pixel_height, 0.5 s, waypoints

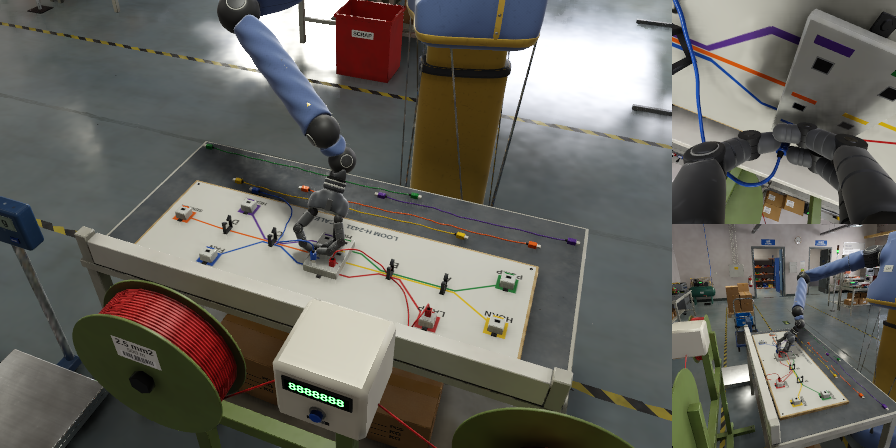R -63 1116 1204, -29 78 -56, 96 24 -17, 0, tips 0 -15 162, 15 -3 156, -15 14 161. Base. Camera 1184, 0 64 76, 100 0 0

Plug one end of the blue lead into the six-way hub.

R313254059509502496500t500523481i500495496m500478489 B500500500
